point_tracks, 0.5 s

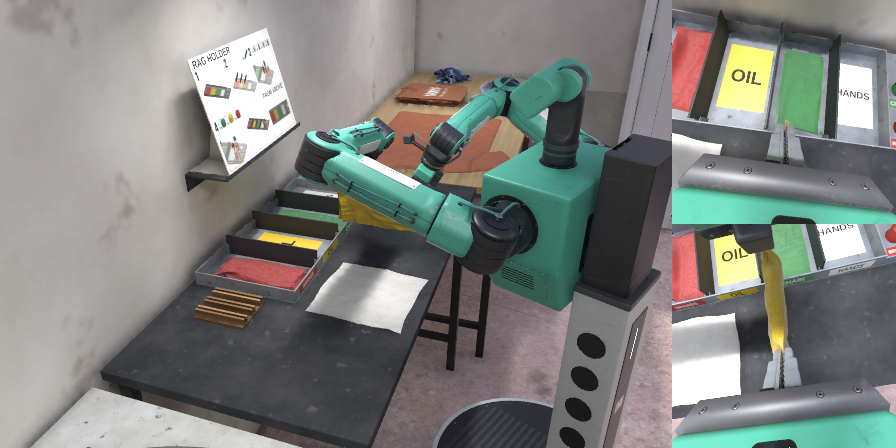R 209 -77 1728, -41 71 58, 38 -44 81, 3. L 22 -106 1796, -45 68 58, 38 -44 81, 3. Base. Camera 922, -3 -88 -47
0: (429.5, 163.8, 1.659)
1: (407.3, 197.7, 1.719)
2: (409.6, 194.4, 1.738)
10: (362.0, 157.1, 1.727)
11: (344.0, 185.7, 1.806)
12: (341.1, 188.8, 1.787)
base: (0.000, 0.000, 0.000)

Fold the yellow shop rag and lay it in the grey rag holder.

0: (400.2, 159.8, 1.699)
1: (378.2, 192.6, 1.757)
2: (380.7, 189.2, 1.777)
10: (336.0, 156.1, 1.766)
11: (317.3, 182.6, 1.845)
12: (314.3, 185.7, 1.825)
